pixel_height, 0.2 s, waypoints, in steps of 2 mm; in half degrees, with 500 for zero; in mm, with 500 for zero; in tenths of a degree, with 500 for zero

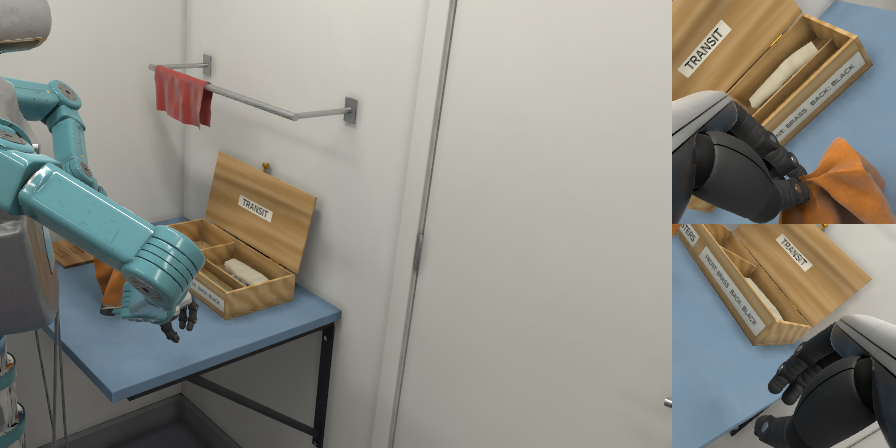R -258 773 1315, 11 94 32, 32 -34 89, 21, tips 15 28 124, 21 65 125, 4 65 125. L -447 716 1567, 0 100 0, -77 0 -64, 0, tips 16 -36 124, 21 -50 125, 4 -46 124. Base. Camera 1675, 3 36 93, 100 -9 0

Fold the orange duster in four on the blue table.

R179330451500500500501t500500500i500500500m500500500 L121252478t505462480i496527485m501511493 B500500500
